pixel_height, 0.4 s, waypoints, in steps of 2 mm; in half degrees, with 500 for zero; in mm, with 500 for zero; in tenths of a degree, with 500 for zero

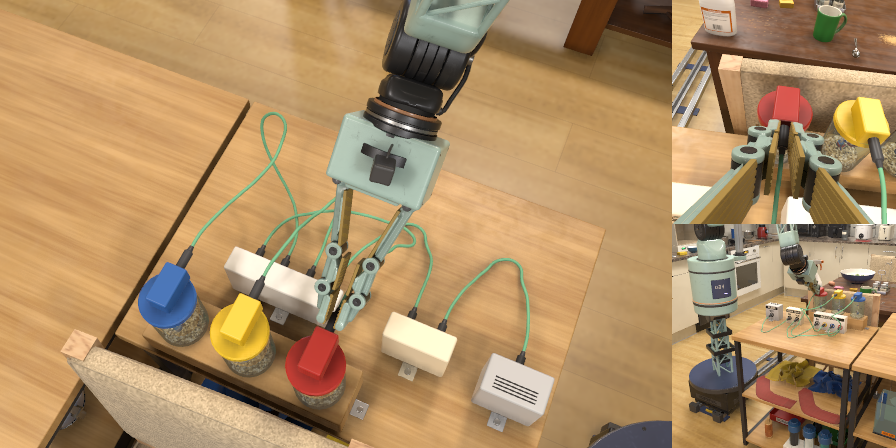R -22 844 293, -32 65 -69, -91 -1 42, 11. Base. Camera 1795, -3 90 44, 100 3 0

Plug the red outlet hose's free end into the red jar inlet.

R336306476500500500489 B500501502
